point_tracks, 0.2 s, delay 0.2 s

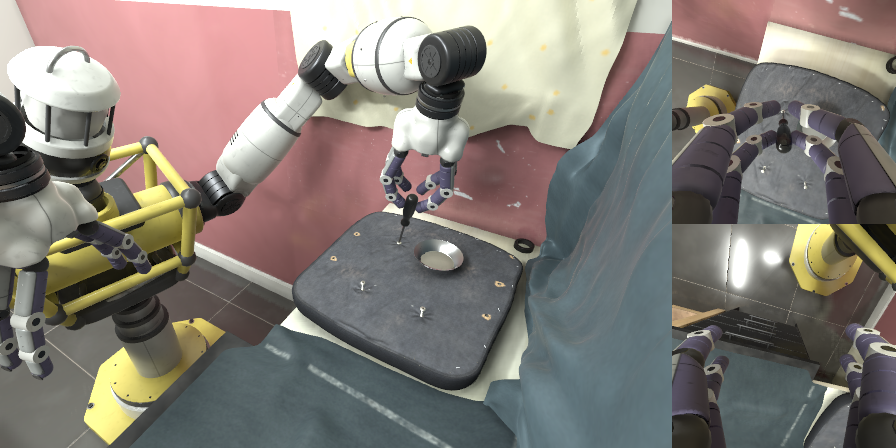R -444 143 647, 0 82 58, 24 -56 79, 202, tips 29 -117 235, 29 116 235, -29 116 235, -29 -116 235. L 186 -74 883, -3 63 78, 96 23 -15, 11, tips 29 19 235, 29 -18 235, -29 -23 236, -29 23 236. Camera 672, 0 -82 -58
0: (53.3, 251.5, 0.577)
1: (26.8, 357.2, 0.559)
2: (127.1, 263.1, 0.734)
3: (0.029, -0.117, 0.235)
4: (0.029, 0.116, 0.235)
5: (-0.029, 0.116, 0.235)
6: (-0.029, -0.116, 0.235)
10: (422.7, 154.1, 0.790)
11: (418.4, 193.9, 0.881)
12: (405.6, 191.1, 0.886)
13: (0.029, 0.019, 0.235)
14: (0.029, -0.018, 0.235)
15: (-0.029, -0.023, 0.236)
16: (-0.029, 0.023, 0.236)

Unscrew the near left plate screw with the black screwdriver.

0: (53.8, 251.8, 0.578)
1: (27.3, 357.5, 0.559)
2: (127.4, 263.4, 0.735)
10: (421.8, 157.2, 0.794)
11: (418.0, 195.9, 0.887)
12: (404.9, 193.4, 0.891)
13: (0.029, 0.019, 0.234)
15: (-0.029, 0.025, 0.211)
16: (-0.029, -0.026, 0.209)
